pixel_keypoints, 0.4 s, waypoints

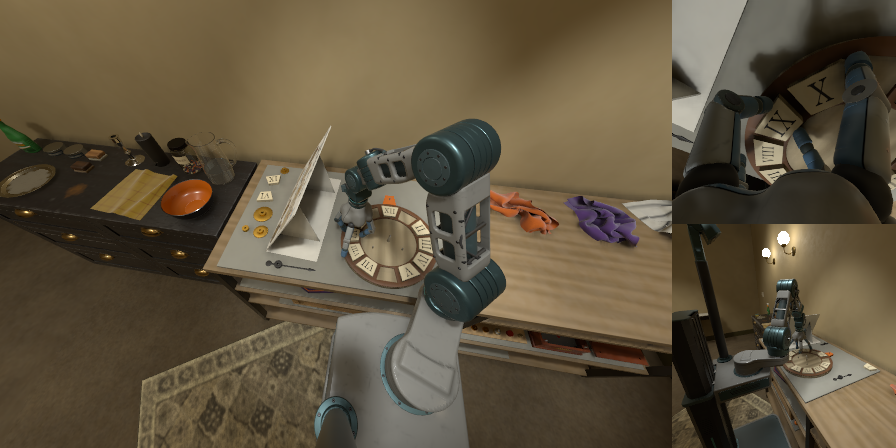R 65 26 825, -2 59 81, 93 31 -20, 46, tips 0 -33 158, 103 0 153, 0 32 157, -103 0 153. Base. Head 10 55. Camera 1558, 0 -57 -82

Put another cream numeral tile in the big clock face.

R519478500507504502526514499t500495500i499500500m500505500r500500500 B500500500
